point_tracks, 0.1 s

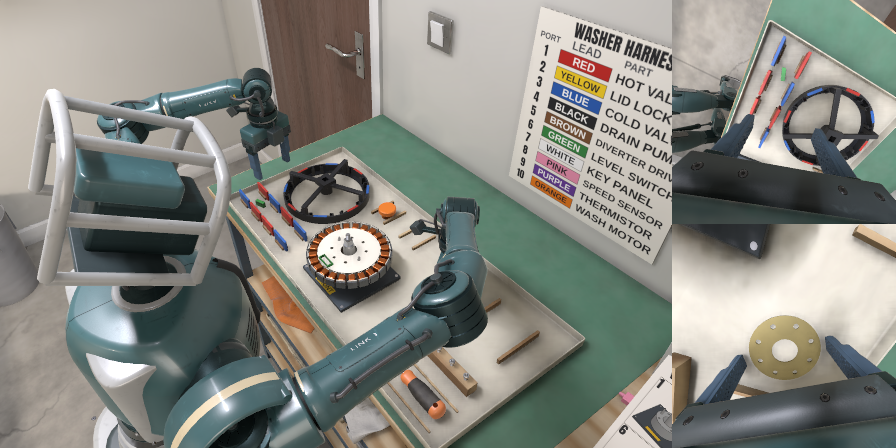R 244 134 1103, 7 73 68, 39 -64 66, 110. L -155 -143 1252, 7 74 66, 68 -53 52, 80. Base. Camera 878, -7 -74 -67
0: (454.2, 246.3, 1.022)
1: (441.6, 308.8, 1.060)
2: (456.3, 264.6, 1.146)
10: (262.9, 120.8, 1.173)
11: (286.1, 154.7, 1.278)
12: (255.5, 174.0, 1.227)
base: (0.000, 0.000, 0.000)

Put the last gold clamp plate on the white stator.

0: (454.0, 248.4, 1.026)
1: (441.4, 310.6, 1.064)
2: (456.1, 266.5, 1.150)
